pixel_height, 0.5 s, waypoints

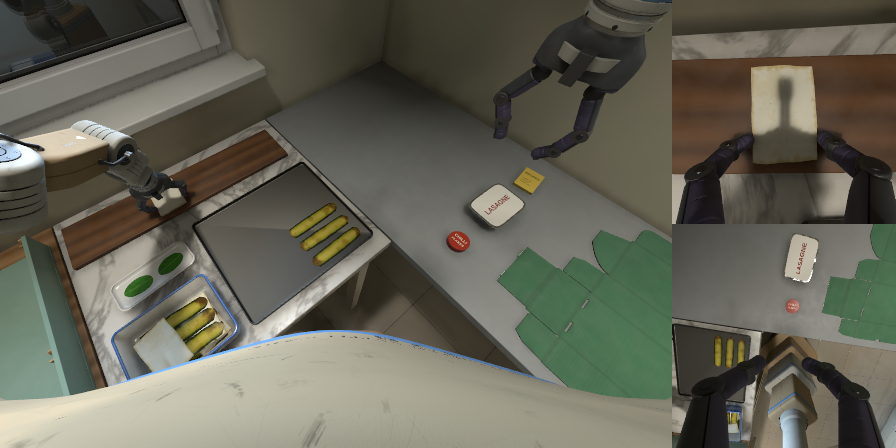R 270 273 296, 0 100 0, 73 0 -69, 41, tips 0 -29 146, 0 28 147. L -488 633 438, -22 94 26, 77 1 63, 72, tips 0 46 146, 0 -42 146. Base. Head 0 60. Camera 662, 0 87 49, 100 0 0

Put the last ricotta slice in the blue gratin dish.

R520139390501500500501t500500500i500500500 L168200029500500499461t500483499i500523497 B500500500 E500499
